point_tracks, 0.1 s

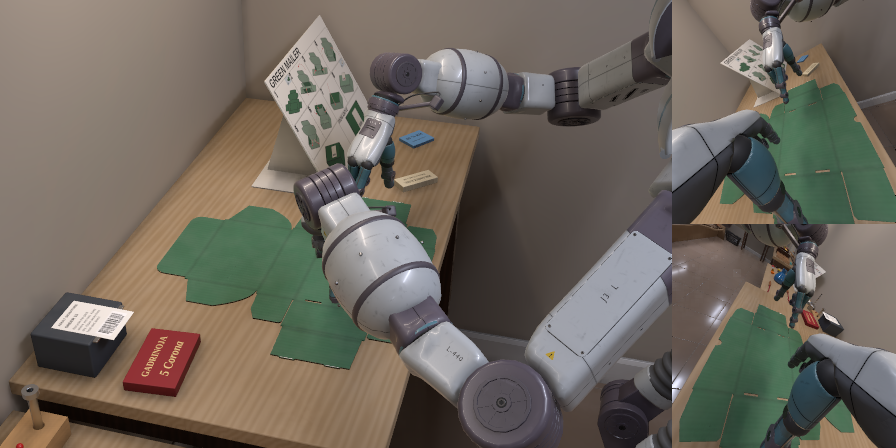R 69 -58 1801, 0 84 55, -58 45 -68, 85, tips 21 -14 152, 22 129 153, 8 54 93. L -11 80 1578, -1 84 54, 13 54 -83, 85, tips 21 14 152, 22 -129 153, 8 -55 93. Base. Camera 1028, 1 -84 -54
0: (370.4, 142.4, 1.735)
1: (383.1, 183.8, 1.836)
2: (354.4, 205.8, 1.765)
3: (0.021, -0.014, 0.152)
4: (0.022, 0.129, 0.153)
5: (0.008, 0.054, 0.093)
10: (329.6, 210.7, 1.513)
11: (332.8, 285.5, 1.534)
12: (325.2, 251.1, 1.621)
13: (0.021, 0.014, 0.152)
14: (0.022, -0.129, 0.153)
15: (0.008, -0.055, 0.093)
base: (0.000, 0.000, 0.000)

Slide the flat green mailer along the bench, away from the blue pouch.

0: (366.5, 155.6, 1.749)
1: (378.6, 195.9, 1.852)
2: (351.4, 218.6, 1.778)
4: (0.022, 0.130, 0.153)
5: (0.008, 0.055, 0.093)
10: (329.1, 224.3, 1.531)
11: (331.8, 297.9, 1.553)
12: (326.1, 263.2, 1.640)
14: (0.022, -0.130, 0.153)
